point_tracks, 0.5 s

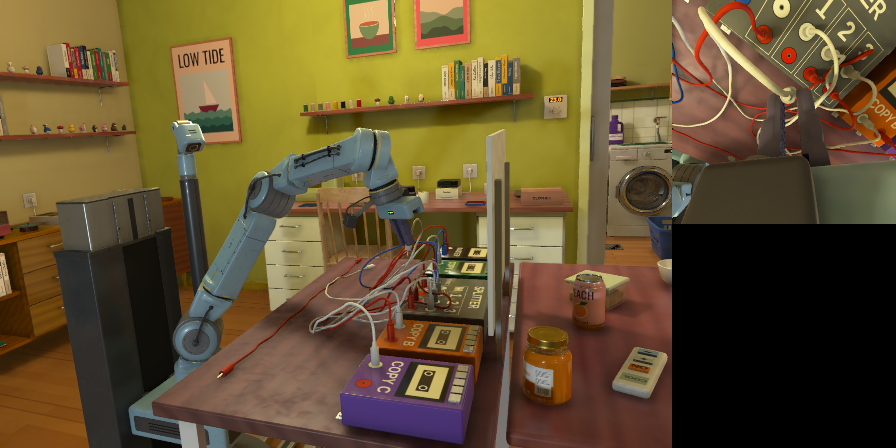R 140 30 1011, 38 90 22, 47 2 -88, 11. Base. Camera 392, -7 -98 -19
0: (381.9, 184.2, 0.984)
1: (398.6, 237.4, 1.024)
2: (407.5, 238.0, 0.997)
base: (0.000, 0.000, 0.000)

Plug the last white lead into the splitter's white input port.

0: (405.1, 213.1, 1.003)
1: (432.5, 255.3, 1.051)
2: (437.5, 257.2, 1.033)
